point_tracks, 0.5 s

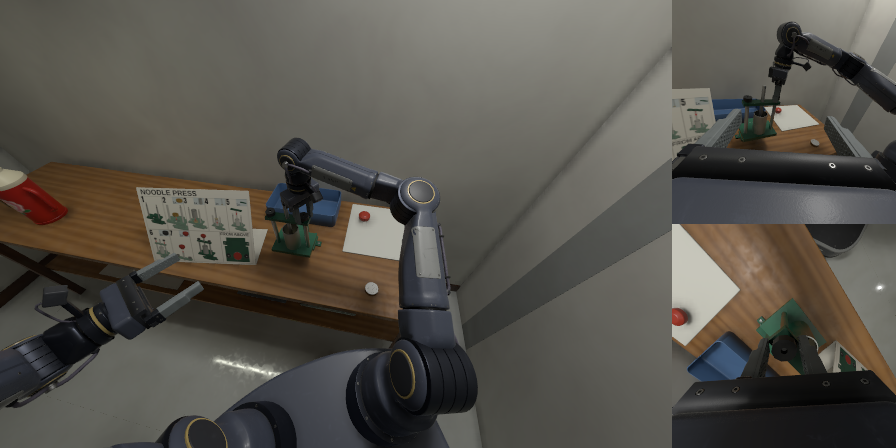R -104 -23 730, 0 67 74, -72 52 -46, 38. L -320 103 468, 66 -51 56, 75 40 -52, 110. Base. Camera 788, 0 -67 -74
0: (298.7, 186.8, 0.640)
1: (310.0, 211.4, 0.743)
2: (295.9, 220.4, 0.716)
10: (112.5, 314.6, 0.402)
11: (195.2, 289.5, 0.435)
12: (170.3, 257.3, 0.502)
base: (0.000, 0.000, 0.000)

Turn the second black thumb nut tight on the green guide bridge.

0: (298.6, 186.7, 0.640)
1: (307.9, 213.2, 0.737)
2: (298.1, 218.3, 0.722)
10: (112.5, 314.7, 0.401)
11: (195.2, 289.6, 0.435)
12: (170.3, 257.3, 0.502)
